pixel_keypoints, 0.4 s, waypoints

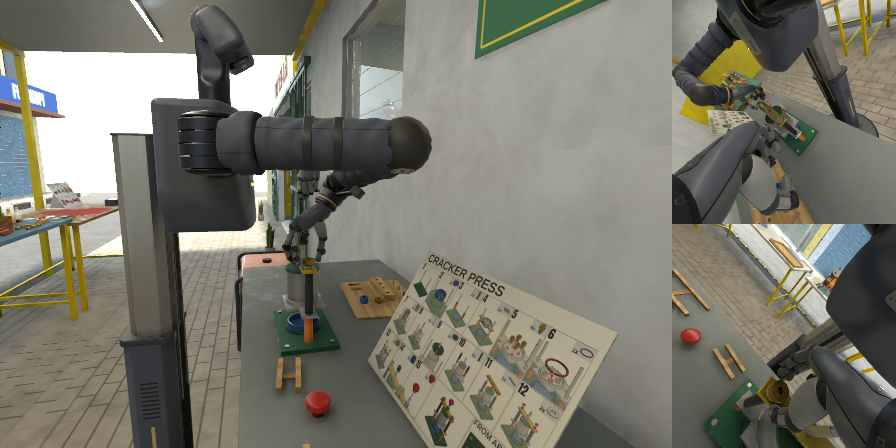R -70 85 850, -2 98 18, -87 7 -49, 43, tips 14 18 124, 24 75 125, 6 76 125, -10 40 65, -22 39 57. L -113 -79 1211, -1 98 17, 10 -17 98, 20, tips 16 -22 107, 17 -72 108, 6 -43 74, -10 -40 66, -21 -39 60. Base. Camera 466, 1 -98 -17

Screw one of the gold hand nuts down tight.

R471478500473546513468554486t501504500i500496500m500496500r500500501l500500502 L467414500468465495466466504t500500499i499500500m500500500r500499499l501500499 B500500500
